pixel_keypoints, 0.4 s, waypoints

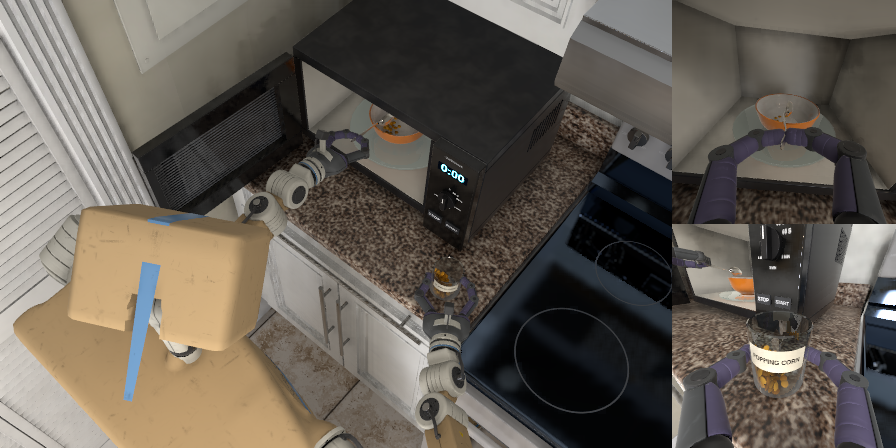R 236 119 1372, 16 -73 66, 99 12 -11, 56, tips 0 -42 146, 0 30 146. L 53 -199 1480, 65 -54 53, 76 43 -49, 0, tips 0 8 130, 0 -6 130. Camera 2183, -4 -55 -83

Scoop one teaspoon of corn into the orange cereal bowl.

R607660508596586506625592508t500527494i500464486 L476449483520410475513402474t500490494i500520483
